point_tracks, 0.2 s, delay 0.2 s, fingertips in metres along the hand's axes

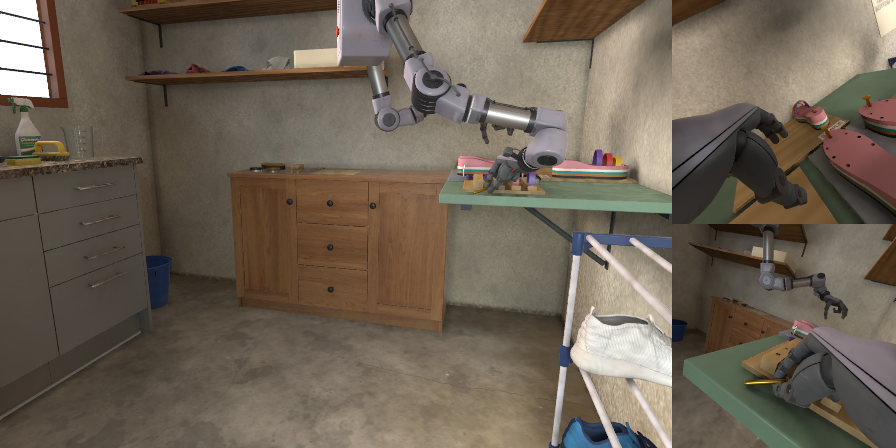R 439 -105 1257, -33 74 59, 6 -60 80, 0, tips 15 39 124, 21 56 126, 5 44 67, -12 41 60, -27 39 54. L 641 -346 1749, 27 96 -10, -80 28 52, 74, tips 15 -2 125, 25 -91 126, 5 -91 125, -11 -40 66, -27 -38 59. Base. Camera 1049, 0 -98 -22
0: (513.8, 150.8, 1.186)
1: (490.5, 188.0, 1.249)
2: (488.9, 184.2, 1.265)
3 thumb: (0.015, 0.039, 0.124)
4 index: (0.021, 0.056, 0.126)
5 middle: (0.005, 0.044, 0.067)
6 ring: (-0.012, 0.041, 0.060)
7 little: (-0.027, 0.039, 0.054)
10: (488.1, 107.1, 1.761)
11: (485.5, 139.9, 1.774)
12: (509.3, 130.8, 1.724)
13 thumb: (0.015, -0.002, 0.125)
14 index: (0.025, -0.091, 0.126)
15 middle: (0.005, -0.091, 0.125)
16 ring: (-0.011, -0.040, 0.066)
17 little: (-0.027, -0.038, 0.059)
base: (0.000, 0.000, 0.000)

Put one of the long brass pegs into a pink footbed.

0: (513.6, 150.4, 1.186)
1: (490.2, 187.6, 1.249)
2: (488.7, 183.8, 1.265)
3 thumb: (0.016, 0.046, 0.122)
4 index: (0.020, 0.046, 0.122)
5 middle: (0.005, 0.045, 0.065)
6 ring: (-0.012, 0.042, 0.058)
7 little: (-0.027, 0.040, 0.052)
10: (488.1, 107.1, 1.761)
11: (485.5, 139.9, 1.774)
12: (509.2, 130.8, 1.724)
13 thumb: (0.015, -0.001, 0.125)
14 index: (0.024, -0.091, 0.125)
